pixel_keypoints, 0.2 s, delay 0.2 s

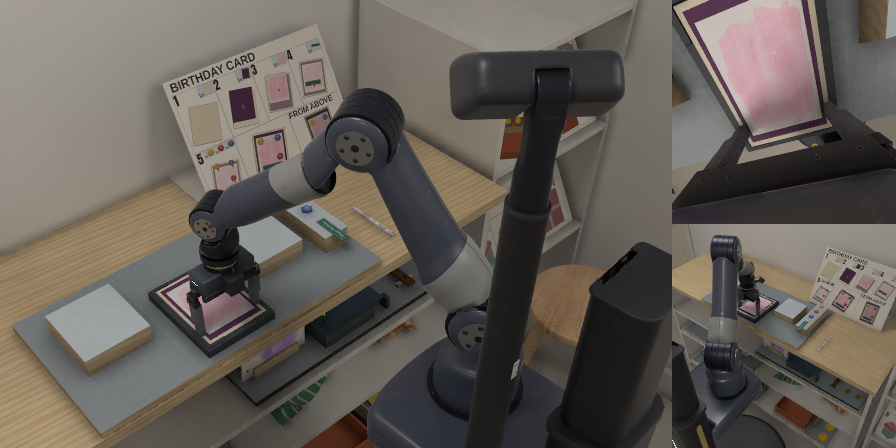R -197 161 1536, 2 78 62, 75 -42 51, 110. Base. Camera 1152, 0 -77 -64

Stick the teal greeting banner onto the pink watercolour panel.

R381546501368638508407604493 B500500500
